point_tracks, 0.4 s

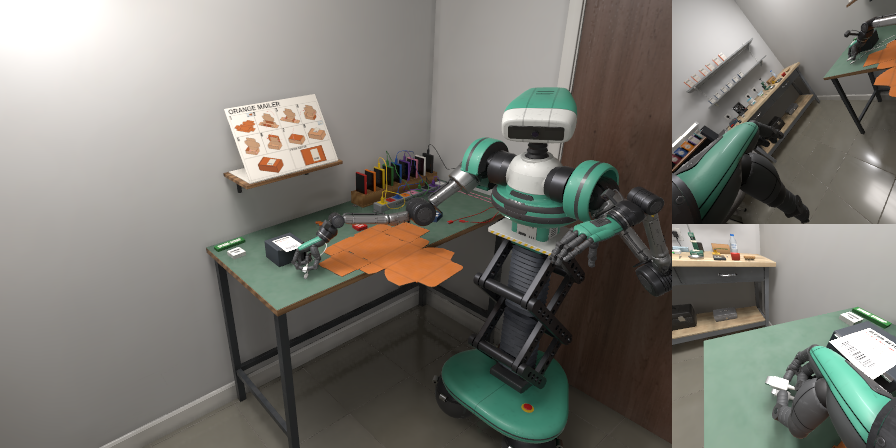R -111 176 1757, -4 100 -9, -99 -2 15, 4, tips 17 33 106, 18 60 107, 6 45 64, -10 42 57, -22 41 52. L 620 94 1252, -23 90 38, 96 16 21, 96, tips 15 12 123, 21 -106 124, 4 -106 125, -13 -107 122, -28 -104 102. Base. Camera 1763, -4 -91 -42
0: (306.0, 238.3, 1.768)
1: (307.8, 271.1, 1.755)
2: (301.4, 270.8, 1.759)
3: (0.017, 0.033, 0.106)
4: (0.018, 0.060, 0.107)
5: (0.006, 0.045, 0.064)
6: (-0.010, 0.042, 0.057)
7: (-0.022, 0.041, 0.052)
10: (591.7, 217.7, 1.207)
11: (590.7, 262.1, 1.265)
12: (552.7, 255.9, 1.240)
13: (0.015, 0.012, 0.123)
14: (0.021, -0.106, 0.124)
15: (0.004, -0.106, 0.125)
16: (-0.013, -0.107, 0.122)
17: (-0.028, -0.104, 0.102)
base: (0.000, 0.000, 0.000)

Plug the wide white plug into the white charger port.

0: (308.4, 233.3, 1.758)
1: (309.8, 266.2, 1.746)
2: (304.4, 266.0, 1.749)
3: (0.018, 0.039, 0.104)
4: (0.019, 0.055, 0.105)
5: (0.006, 0.045, 0.063)
6: (-0.011, 0.043, 0.056)
7: (-0.022, 0.041, 0.051)
10: (591.7, 217.6, 1.207)
11: (590.7, 262.1, 1.265)
12: (552.7, 255.8, 1.240)
